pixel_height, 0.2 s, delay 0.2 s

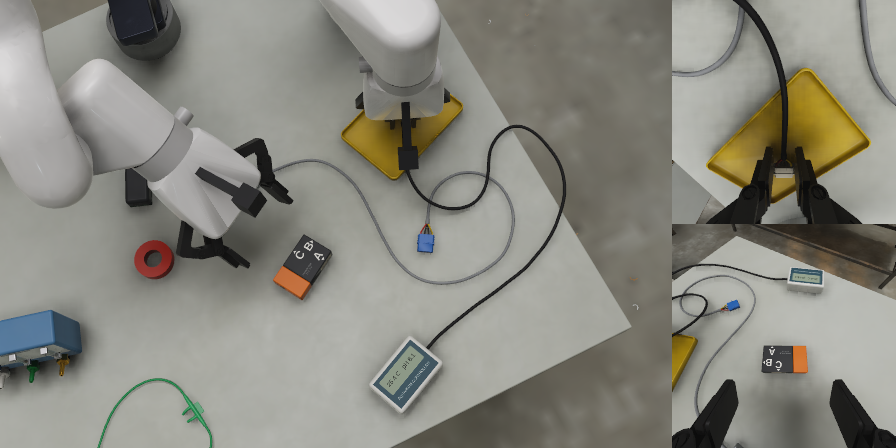R -169 920 285, 57 74 -36, -54 0 -84, 89. L 14 981 464, -1 100 8, -100 0 -4, 21. Camera 1018, -8 95 30, 100 8 0

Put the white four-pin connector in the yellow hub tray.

R248218117500500501500 L401113033500500499479
